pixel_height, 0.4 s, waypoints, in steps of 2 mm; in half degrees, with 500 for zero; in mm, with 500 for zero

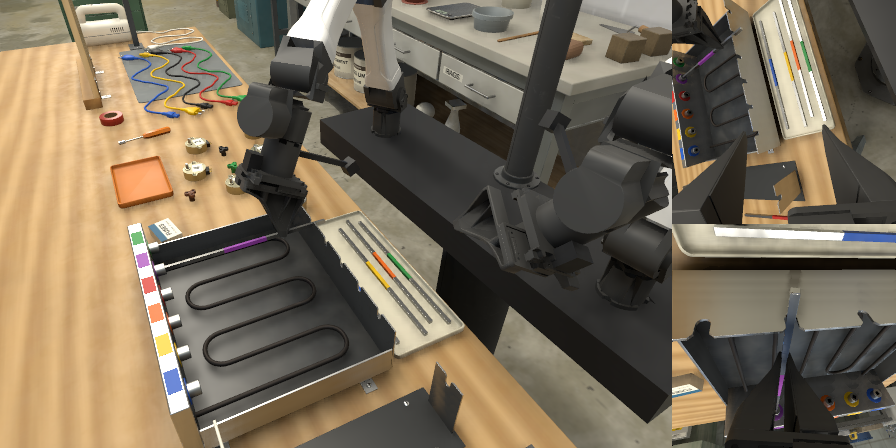R -88 481 607, -32 87 -37, 43 -21 -88, 5. L 185 375 471, -55 78 29, 84 50 23, 75. Camera 1363, 0 61 79, 100 1 0

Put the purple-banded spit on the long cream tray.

R294225441500500500495
